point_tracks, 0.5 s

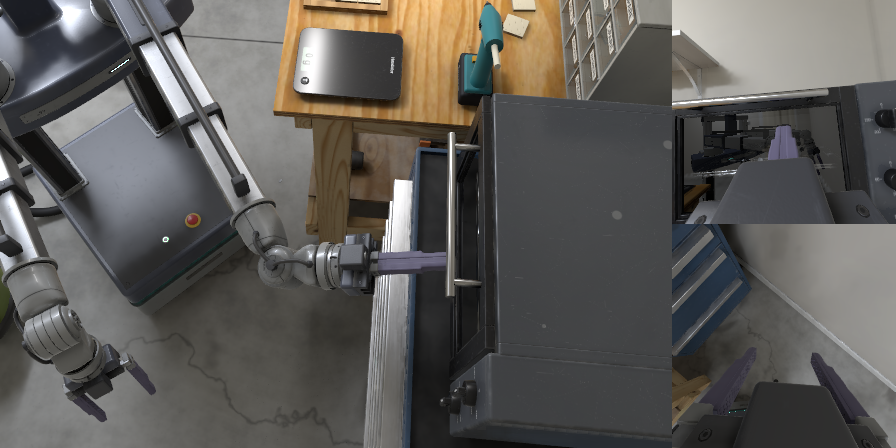R -366 307 1033, 17 64 75, -87 46 -20, 80. L 143 51 811, 93 -6 -35, -9 91 -40, 0. Camera 1918, 1 -40 -92
0: (91.6, 368.3, 0.943)
1: (151.0, 385.2, 1.043)
2: (97.0, 415.0, 1.023)
10: (356.9, 263.8, 0.853)
11: (440.2, 267.3, 0.807)
12: (440.4, 253.5, 0.815)

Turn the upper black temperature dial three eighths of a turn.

0: (91.1, 368.3, 0.943)
1: (150.6, 385.3, 1.043)
2: (96.6, 415.1, 1.023)
10: (329.1, 332.9, 0.839)
11: (414.4, 356.7, 0.810)
12: (415.4, 317.9, 0.832)
